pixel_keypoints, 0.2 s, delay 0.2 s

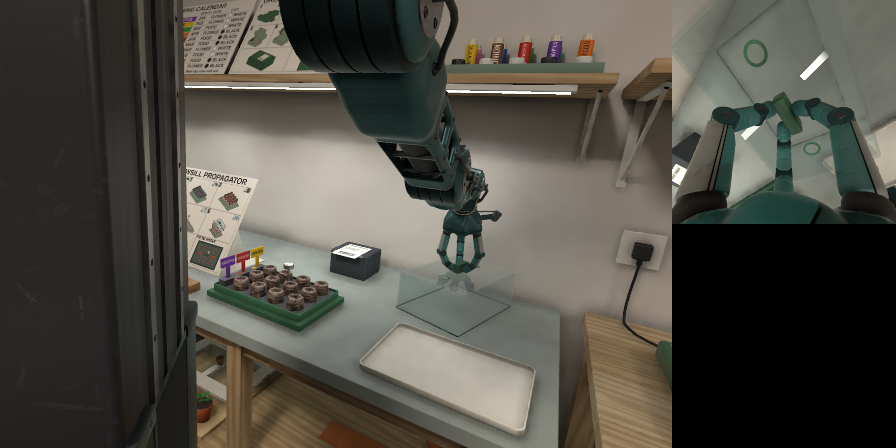R 312 103 968, 4 94 34, -30 34 -89, 20, tips 0 -18 152, 17 10 152, -16 9 151. Base. Camera 421, 7 -97 -24

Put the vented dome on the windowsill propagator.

R618470487613536482614542495t500504499i492495496m505498498 B500500500
